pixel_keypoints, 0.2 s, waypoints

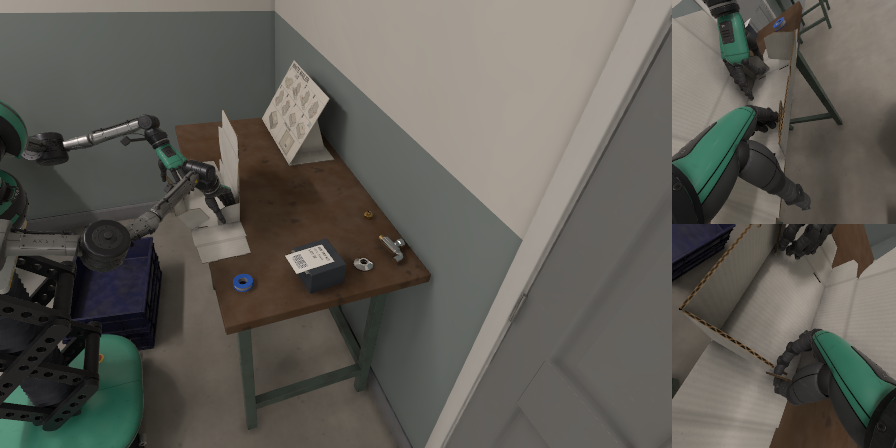R -357 -16 1353, 27 85 44, -22 -39 89, 40, tips 16 39 123, 23 50 119, 2 138 116, -14 120 116, -27 106 100. L -560 -134 1479, -4 80 60, -78 -40 48, 96, tips 15 15 122, 22 -110 122, 4 -109 124, -13 -109 121, -28 -105 102. Base. Camera 1771, 8 -78 -63

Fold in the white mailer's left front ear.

R373444509388499509387492499t502515495i497491495m510492505r500499501l499500501 L330378523325417517349430527t500499500i500500500m500501500r500501500l499498498 B500500500
